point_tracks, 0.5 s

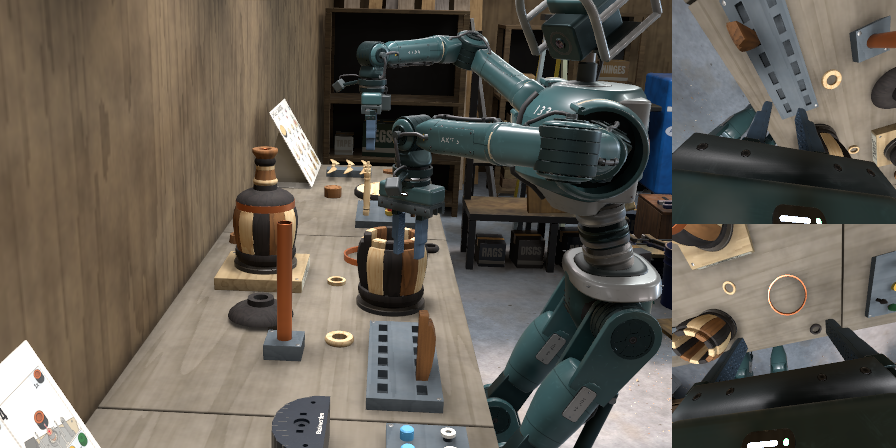R 87 -204 1915, -1 96 27, 7 -27 96, 110. L 130 45 1391, -2 96 28, -76 -19 62, 34. Base. Camera 634, 2 -96 -27
0: (371.2, 90.9, 1.883)
1: (369.3, 144.7, 1.853)
2: (371.0, 135.9, 1.978)
10: (410.9, 182.8, 1.358)
11: (395.7, 245.1, 1.408)
12: (420.3, 251.5, 1.375)
base: (0.000, 0.000, 0.000)

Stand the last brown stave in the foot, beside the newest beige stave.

0: (371.3, 90.8, 1.883)
1: (369.5, 144.6, 1.853)
2: (371.1, 135.8, 1.978)
10: (426.1, 213.3, 1.265)
11: (406.8, 282.1, 1.301)
12: (439.1, 283.4, 1.297)
